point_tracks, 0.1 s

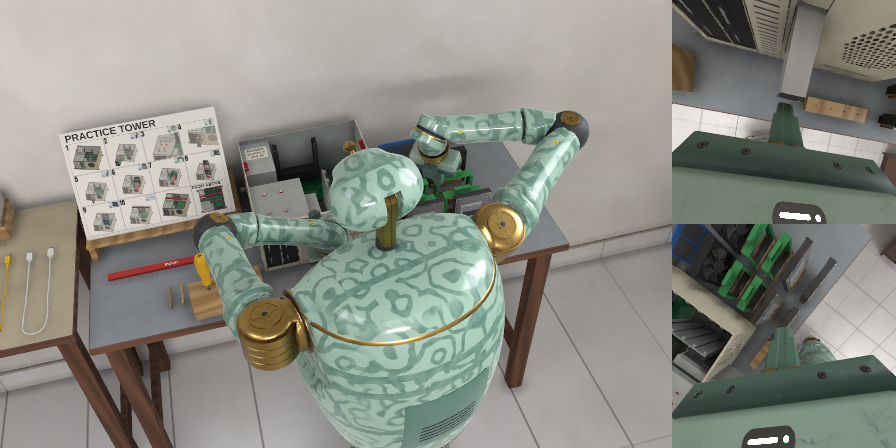R 252 -110 1734, 21 44 87, 89 29 -36, 0. L -20 97 1829, -4 35 94, 97 -21 12, 0. Base. Camera 2238, -6 -71 -70
0: (433.5, 152.3, 1.630)
1: (433.8, 177.2, 1.738)
2: (441.4, 179.3, 1.731)
10: (328.7, 245.4, 1.717)
11: (330.9, 259.4, 1.830)
12: (323.4, 261.1, 1.828)
base: (0.000, 0.000, 0.000)

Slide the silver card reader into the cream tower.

0: (433.4, 152.3, 1.629)
1: (433.8, 177.2, 1.738)
2: (441.4, 179.4, 1.730)
10: (328.4, 245.0, 1.717)
11: (330.7, 259.1, 1.831)
12: (323.2, 260.8, 1.829)
